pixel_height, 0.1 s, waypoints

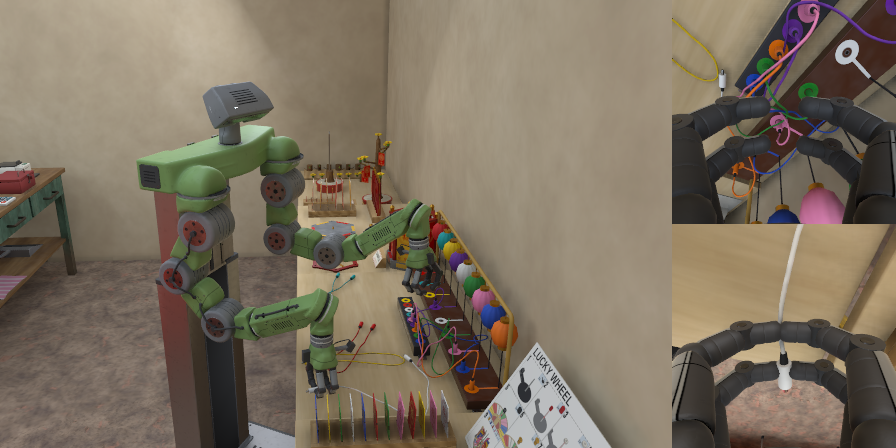R -41 969 1347, 0 100 -1, 35 0 -94, 0, tips 19 -7 130, 18 3 130, -18 11 128, -18 -11 129. L 269 837 1670, 14 99 -4, 75 -8 65, 21, tips 19 18 131, 18 -18 131, -18 -19 131, -18 19 131. Base. Camera 1019, 0 34 94, 100 0 0

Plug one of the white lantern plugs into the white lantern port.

R321379084488491501500t499522481i500468468m500470474r500530475 L423291182500500500500t500500500i500499500m500499500r500500500 B500500500
